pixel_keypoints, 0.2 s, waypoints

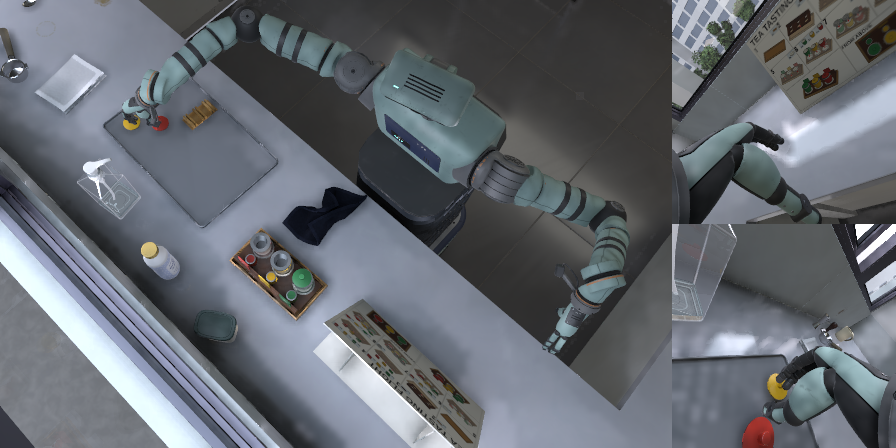R -553 -292 1576, -1 34 94, -99 -15 5, 28, tips 13 19 105, 17 60 106, 4 59 105. L 524 253 1336, -2 34 94, 40 -86 32, 81, tips 13 10 103, 18 -89 104, 3 -89 105. Base. Camera 1479, 2 -34 -94

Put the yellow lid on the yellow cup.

R281296509305335508287329508t500500500i500500500m500500500 L736642500 B500500500
